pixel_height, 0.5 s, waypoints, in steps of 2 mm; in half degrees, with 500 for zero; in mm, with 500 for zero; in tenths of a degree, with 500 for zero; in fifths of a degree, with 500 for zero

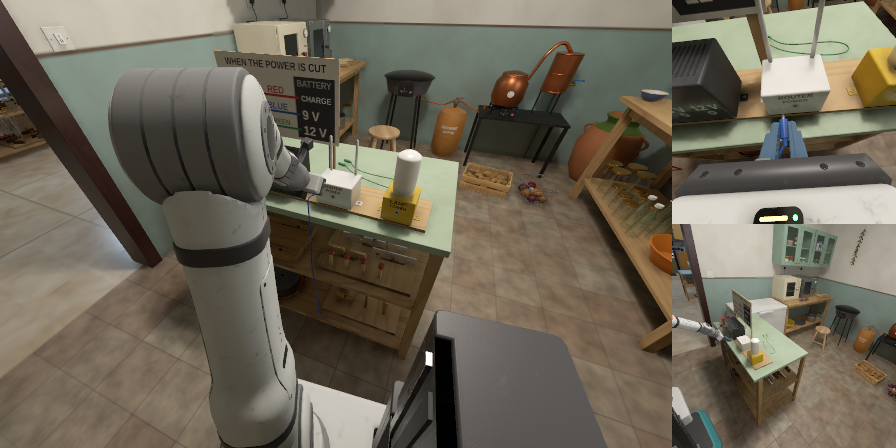R -62 428 668, 28 69 67, 92 1 -39, 12. Base. Head -75 40. Camera 1369, 0 64 77, 100 0 0

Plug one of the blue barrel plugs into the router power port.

R317192464500500500488 B500500500 E501500
